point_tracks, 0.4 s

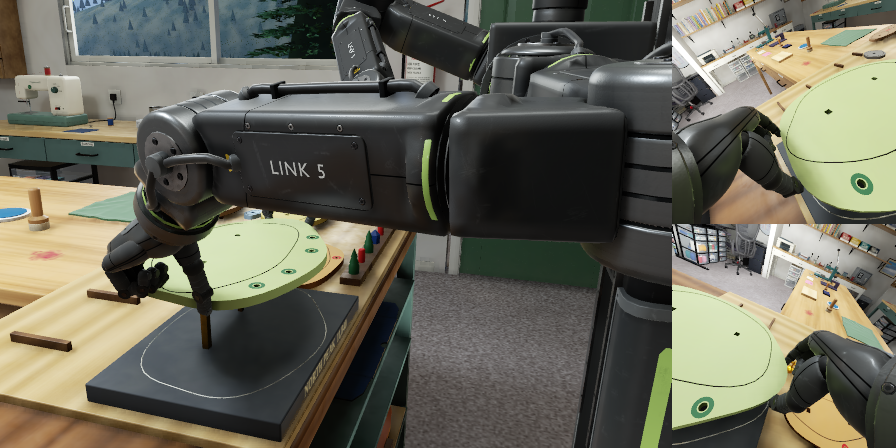R -67 -6 774, -15 99 -2, -93 -13 36, 29, tips 6 12 104, 11 69 105, 5 37 61, -8 34 54, -18 33 49. L -157 68 534, 11 81 57, 92 13 -37, 43, tips 7 -2 104, 10 -79 105, 5 -37 61, -8 -33 55, -18 -33 49. Base. Camera 366, 1 -96 -30
0: (299.8, 134.9, 0.777)
1: (302.8, 221.2, 0.765)
2: (271.9, 216.8, 0.783)
3: (0.006, 0.012, 0.104)
4: (0.011, 0.069, 0.105)
5: (0.005, 0.037, 0.061)
6: (-0.008, 0.034, 0.054)
7: (-0.018, 0.033, 0.049)
10: (133.2, 187.9, 0.465)
11: (200.0, 298.6, 0.522)
12: (147.8, 286.9, 0.546)
13: (0.007, -0.002, 0.104)
14: (0.010, -0.079, 0.105)
15: (0.005, -0.037, 0.061)
16: (-0.008, -0.033, 0.055)
17: (-0.018, -0.033, 0.049)
base: (0.000, 0.000, 0.000)

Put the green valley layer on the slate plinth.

0: (299.7, 152.0, 0.781)
1: (297.5, 237.2, 0.772)
2: (276.4, 234.0, 0.783)
3: (0.013, 0.014, 0.105)
4: (0.012, 0.064, 0.105)
10: (138.8, 213.4, 0.475)
11: (203.6, 319.0, 0.533)
12: (153.6, 306.7, 0.556)
13: (0.013, -0.002, 0.105)
14: (0.013, -0.077, 0.106)
15: (0.005, -0.037, 0.062)
